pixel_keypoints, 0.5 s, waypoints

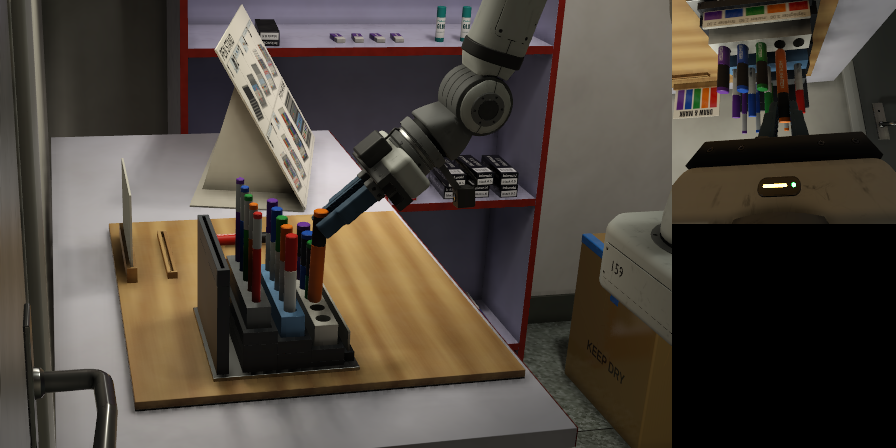R -11 -2 1280, -77 64 5, 24 36 -90, 15. Base. Camera 630, 4 -93 -36

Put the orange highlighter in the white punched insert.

R567403501487499497491509507 B500500501
